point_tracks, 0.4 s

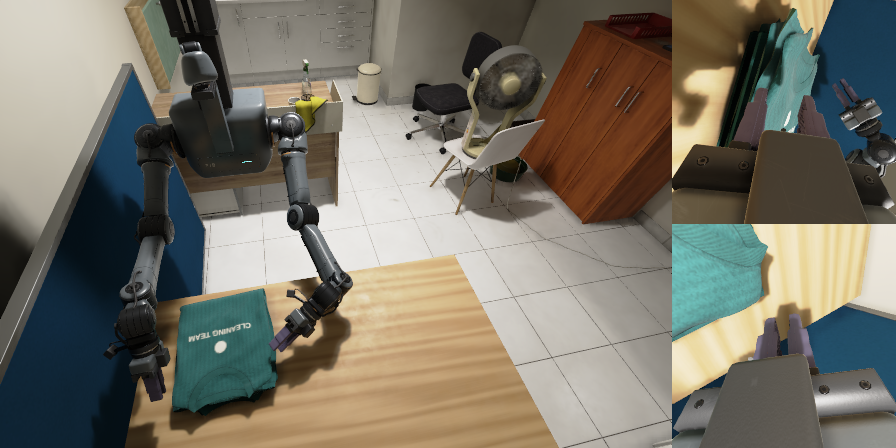R -464 439 841, 12 97 23, 18 20 -96, 13. L -175 367 975, -70 71 -8, -31 -41 -85, 36. Base. Camera 1838, 1 -67 -75
0: (145.2, 351.2, 0.813)
1: (158.9, 387.2, 0.857)
2: (154.4, 396.2, 0.825)
10: (305.3, 315.5, 0.985)
11: (272.6, 343.6, 0.951)
12: (281.3, 345.3, 0.999)
base: (0.000, 0.000, 0.000)

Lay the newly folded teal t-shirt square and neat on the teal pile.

0: (145.2, 351.2, 0.814)
1: (158.9, 387.1, 0.857)
2: (154.4, 396.2, 0.825)
10: (305.4, 316.0, 0.987)
11: (272.4, 343.6, 0.953)
12: (281.0, 345.4, 1.001)
base: (0.000, 0.000, -0.001)
